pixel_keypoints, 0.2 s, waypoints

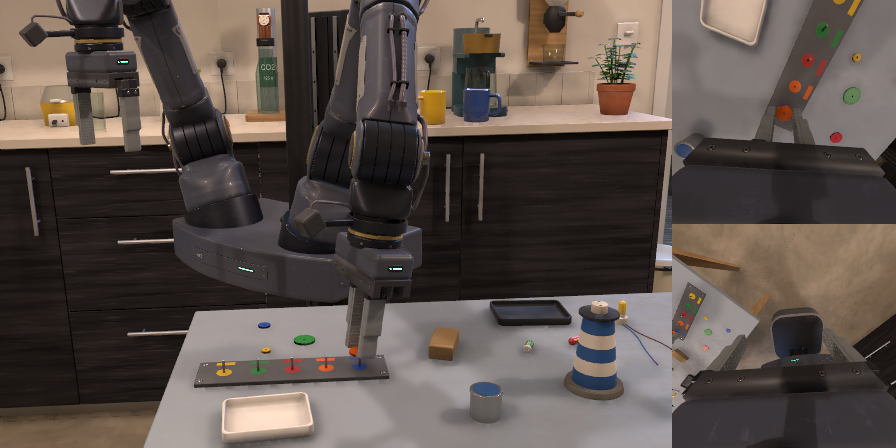R -321 -120 973, 2 97 25, -74 -15 65, 110. L 29 139 809, -12 97 19, -39 -22 89, 24. Camera 374, -2 -97 -25

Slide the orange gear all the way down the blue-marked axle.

R264242500299378500251368500 L537530501520672488528681514
